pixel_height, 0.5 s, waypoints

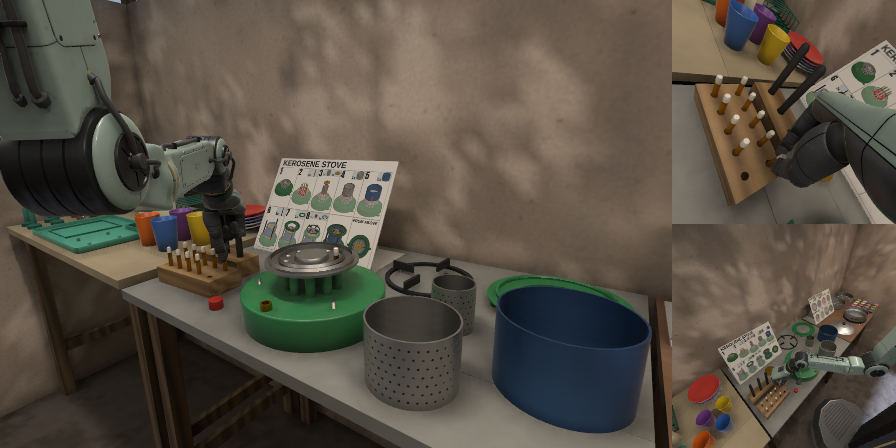R -270 272 833, 0 100 0, -5 0 100, 0, tips 19 43 148, 22 66 151, 8 52 86, -14 48 75. Base. Camera 357, -1 25 97, 100 3 0

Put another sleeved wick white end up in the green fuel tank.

R221232132t501511497i502489496m500500492r500501494
